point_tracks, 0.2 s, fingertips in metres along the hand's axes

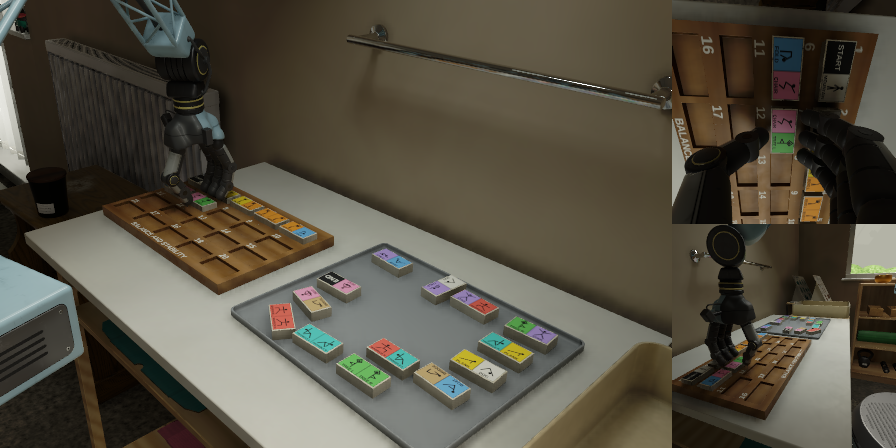R -288 -70 1390, 2 89 46, 73 -33 60, 39, tips 0 -32 176, 30 30 178, 0 30 178, -30 30 178. Camera 1365, 1 -90 -44
0: (192.0, 136.1, 1.334)
1: (186.7, 194.1, 1.372)
2: (210.7, 185.8, 1.407)
3 thumb: (0.000, -0.032, 0.176)
4 index: (0.030, 0.030, 0.178)
5 middle: (0.000, 0.030, 0.178)
6 ring: (-0.030, 0.030, 0.178)

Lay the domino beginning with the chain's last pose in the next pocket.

0: (192.6, 131.3, 1.322)
1: (187.2, 190.1, 1.360)
2: (211.6, 181.7, 1.396)
3 thumb: (0.000, -0.033, 0.176)
